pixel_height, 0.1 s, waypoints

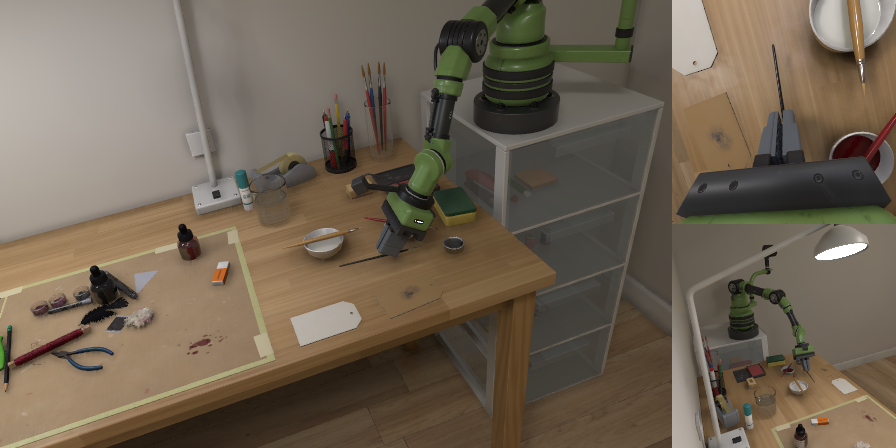R 21 569 769, -50 86 -10, -21 0 98, 3. Camera 606, -7 55 83, 99 13 0

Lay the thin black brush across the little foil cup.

R439233044500529500497
